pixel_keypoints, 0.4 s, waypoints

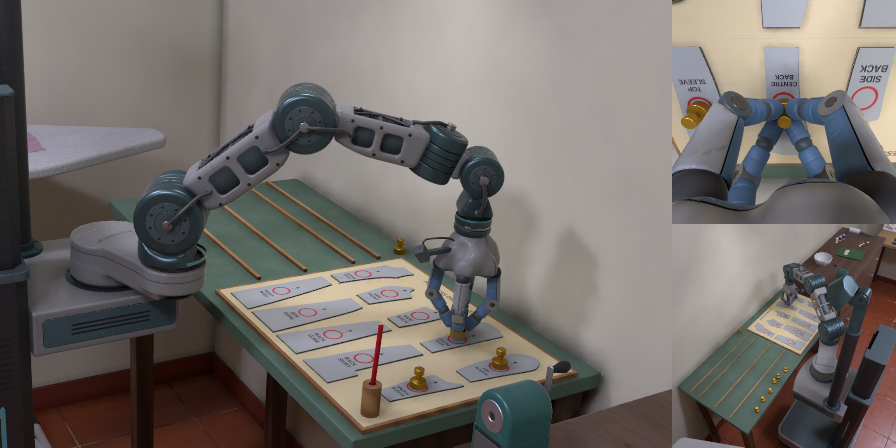R 208 160 1675, -8 93 36, 25 -33 91, 11, tips 0 -15 157, 16 0 157, 0 15 157, -14 0 157. Base. Camera 770, 7 -93 -35

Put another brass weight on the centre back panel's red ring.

R630549502621649505622642499t500509496i488500494m500486493r514500493 B500500500
